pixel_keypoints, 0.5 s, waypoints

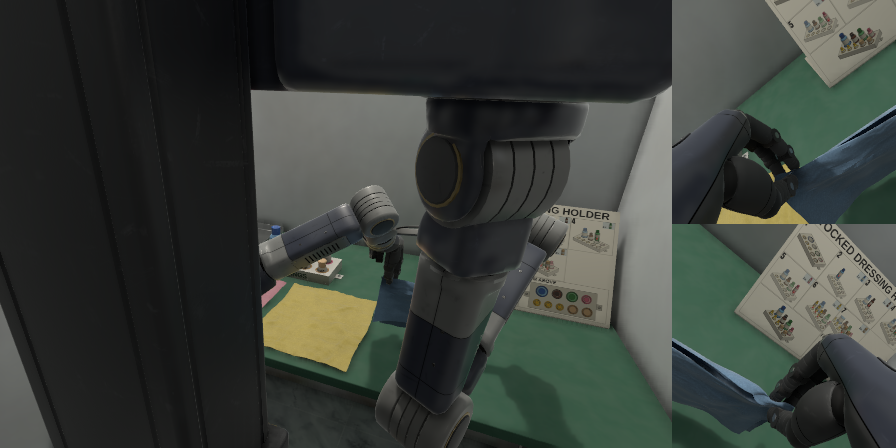R 321 148 709, 1 89 45, 34 -42 84, 0, tips 15 32 124, 20 48 125, 3 47 124, -10 43 56, -22 42 51. L 120 119 769, 1 89 45, -35 42 -84, 1, tips 15 -40 122, 24 -57 125, 5 -55 124, -10 -43 56, -22 -42 51. Base. Camera 541, 3 -93 -36

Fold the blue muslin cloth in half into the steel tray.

R666520496654598506654591498t503521493i500488495m503493496r500500500l500500500 L554497490551571499552565491t502483493i497509496m500508496r500500500l500500500 B500500500
